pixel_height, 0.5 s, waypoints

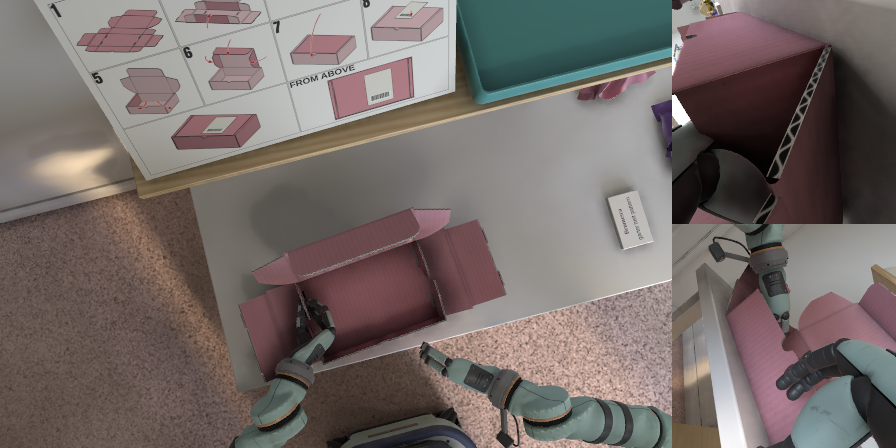R 182 1136 -129, -34 91 26, -83 -42 37, 53, tips 13 7 104, 18 72 105, 4 72 105. L -51 1148 -41, -30 52 80, -94 0 -35, 0, tips 8 -31 104, 17 -41 105, 4 -42 105. Base. Camera 1184, 0 100 9, 100 0 0

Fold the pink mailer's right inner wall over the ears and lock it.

R501331057498485494499t500500500i500500500m500500500 L306305026501500501500t506486496i500508497m500505498 B500500500
